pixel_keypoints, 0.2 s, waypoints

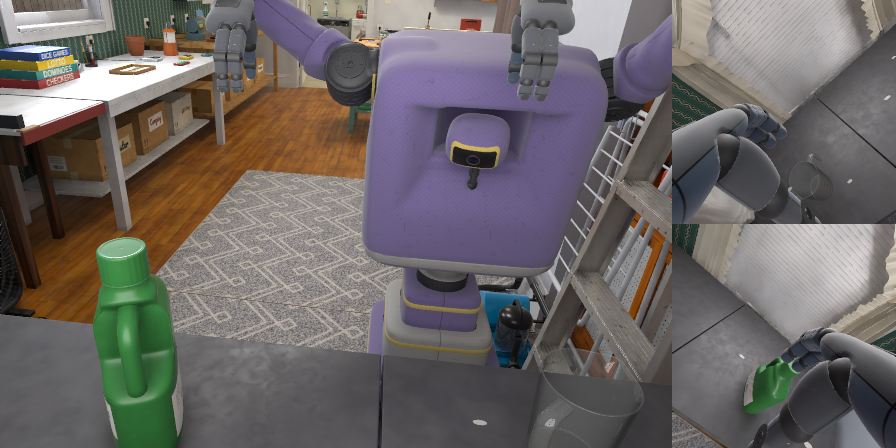R -139 -217 700, -3 90 44, -12 43 -89, 83, tips 17 -11 104, 26 92 107, 7 92 107. L 241 -184 615, -4 90 44, 11 -44 89, 83, tips 17 11 104, 26 -92 107, 7 -92 107. Camera 579, 4 -90 -44

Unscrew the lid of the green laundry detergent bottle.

R385145501404272497379286496 L706137501676277500695297500
